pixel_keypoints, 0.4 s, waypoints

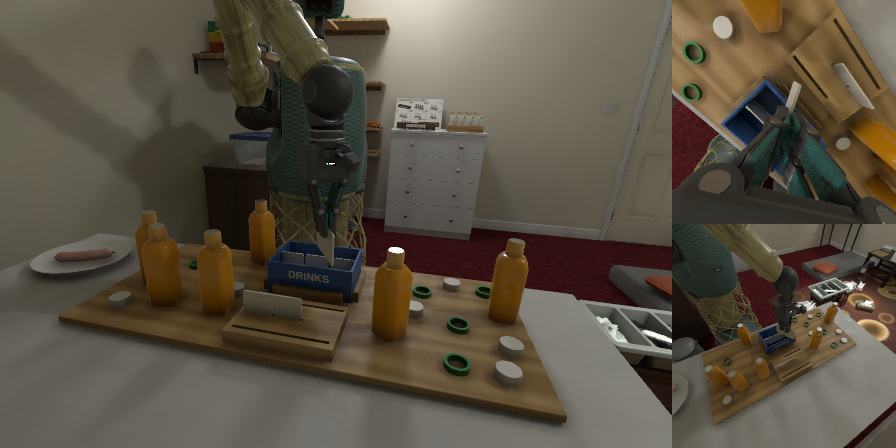R -21 1 645, -3 95 31, -95 7 -30, 2. Camera 373, 3 -95 -32

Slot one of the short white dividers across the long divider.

R494406562497498552488496566
